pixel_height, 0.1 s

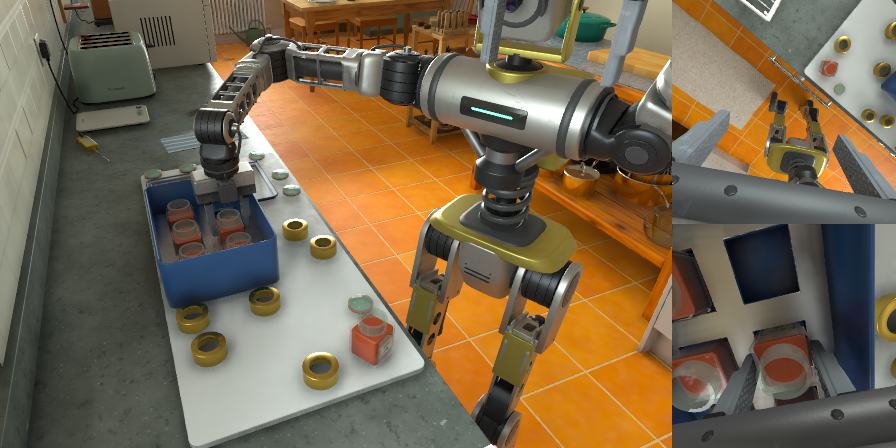R -215 545 836, 0 100 1, 92 0 39, 54. L 205 135 499, 0 100 0, -75 0 67, 110. Base. Camera 615, 0 54 84, 100 1 0

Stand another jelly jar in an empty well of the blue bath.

R229226066500500500490 L547059480 B500500500
